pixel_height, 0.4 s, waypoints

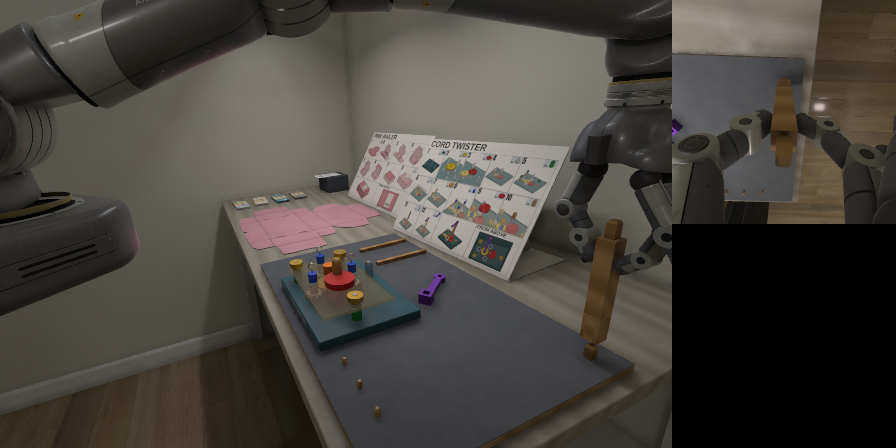R 334 199 401, 0 100 0, 37 0 -93, 17, tips 0 -21 175, 30 111 168, 0 19 177, -30 108 170. Base. Camera 374, -2 32 95, 100 8 0

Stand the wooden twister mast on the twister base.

R563236186500500500486t500510496i500493504m500484494r500500499 B500500500
